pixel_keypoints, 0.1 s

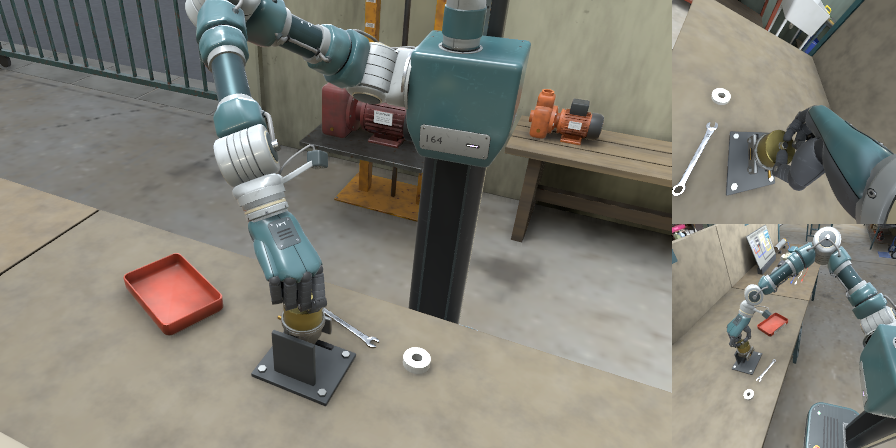R -50 113 814, -1 82 57, 56 48 -68, 7, tips 18 31 106, 18 63 108, 6 44 74, -10 40 66, -21 39 60. Camera 686, 1 -83 -56

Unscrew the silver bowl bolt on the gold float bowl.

R461515500460610498468622503t500505500i501495500m500500500r500499499l500500500
